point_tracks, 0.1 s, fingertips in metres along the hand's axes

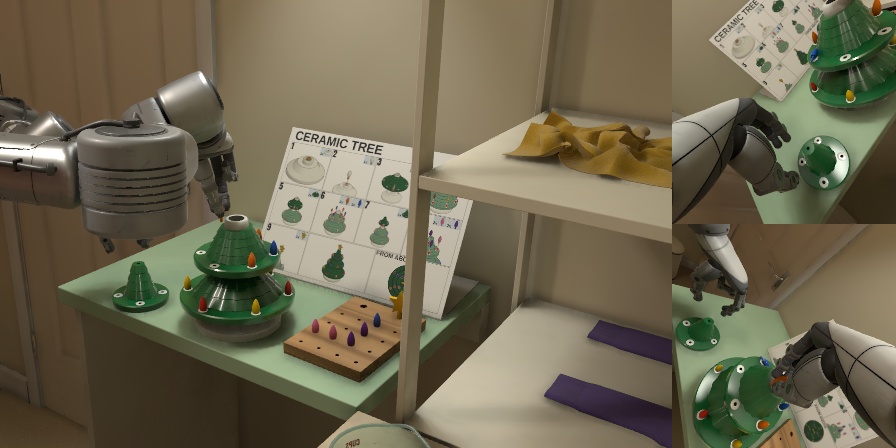R -191 -31 1250, 18 87 45, -10 -44 89, 3, tips 17 39 134, 26 58 136, 7 60 136, -12 46 60. L -383 34 1400, -2 93 36, -82 19 -53, 44, tips 14 -21 134, 25 -81 135, 7 -81 135, -11 -44 71. Base. Camera 655, 2 -93 -36
0: (199.3, 136.1, 1.195)
1: (218.0, 207.1, 1.239)
2: (218.4, 201.2, 1.260)
3 thumb: (0.017, 0.039, 0.134)
4 index: (0.026, 0.058, 0.136)
5 middle: (0.007, 0.060, 0.136)
6 ring: (-0.012, 0.046, 0.060)
10: (120.2, 178.9, 1.357)
11: (108.4, 245.0, 1.383)
12: (142.4, 237.8, 1.417)
13 thumb: (0.014, -0.021, 0.134)
14 index: (0.025, -0.081, 0.135)
15 middle: (0.007, -0.081, 0.135)
16 ring: (-0.011, -0.044, 0.071)
base: (0.000, 0.000, 0.000)

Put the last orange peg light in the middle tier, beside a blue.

0: (184.6, 140.6, 1.217)
1: (203.4, 209.3, 1.265)
2: (202.8, 204.3, 1.282)
3 thumb: (0.016, 0.047, 0.132)
4 index: (0.025, 0.054, 0.134)
5 middle: (0.007, 0.055, 0.133)
10: (120.1, 178.8, 1.357)
11: (108.4, 244.9, 1.383)
12: (142.4, 237.8, 1.417)
13 thumb: (0.014, -0.020, 0.134)
